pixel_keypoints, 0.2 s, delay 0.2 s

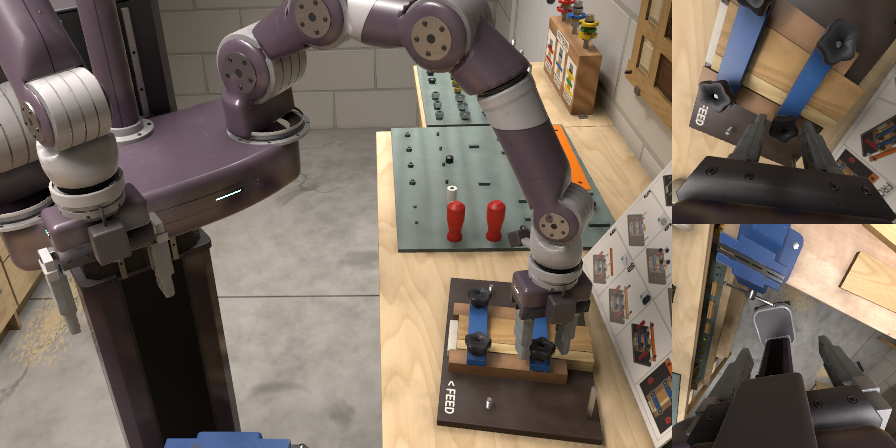R -236 83 756, 4 84 54, -84 33 -44, 94. L 296 174 998, 4 84 54, 99 -11 8, 49. Base. Camera 1630, -4 -84 -54

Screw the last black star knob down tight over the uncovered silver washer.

R259471500 L714580499710658521696702477 B500500500
